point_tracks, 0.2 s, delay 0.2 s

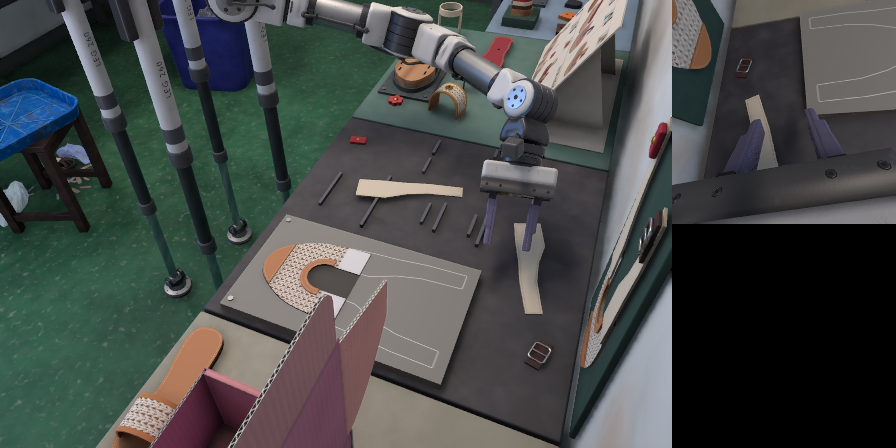R 272 27 871, -17 99 -2, -96 -16 24, 49. Base. Camera 1485, -5 -72 -69
0: (518.7, 165.5, 0.873)
1: (528.8, 243.4, 0.863)
2: (484.1, 236.1, 0.879)
base: (0.000, 0.000, 0.000)

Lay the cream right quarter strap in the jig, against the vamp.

0: (542.9, 176.9, 0.887)
1: (554.8, 253.4, 0.878)
2: (510.3, 247.0, 0.893)
